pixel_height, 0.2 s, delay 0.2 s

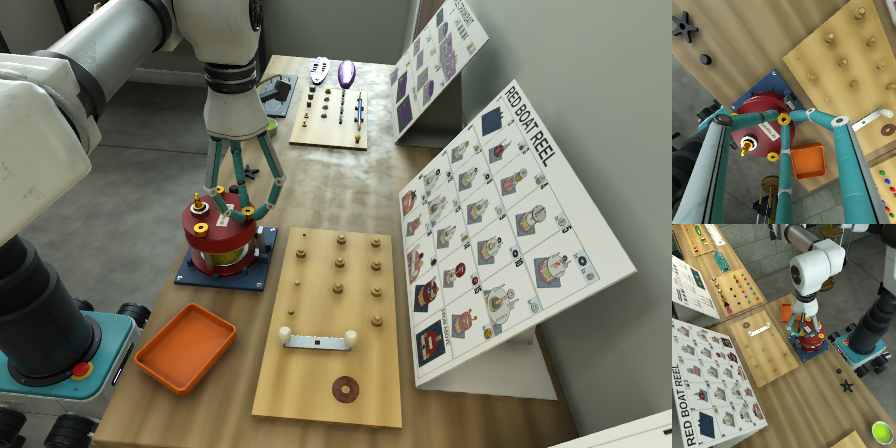R -112 420 475, 0 100 0, 33 0 -95, 16, tips 0 -15 200, 12 9 200, -10 9 199. Base. Camera 530, 4 68 73, 100 -6 0

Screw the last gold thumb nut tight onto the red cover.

R246210110500409500505t500496500i502501500m498501500 B500500500
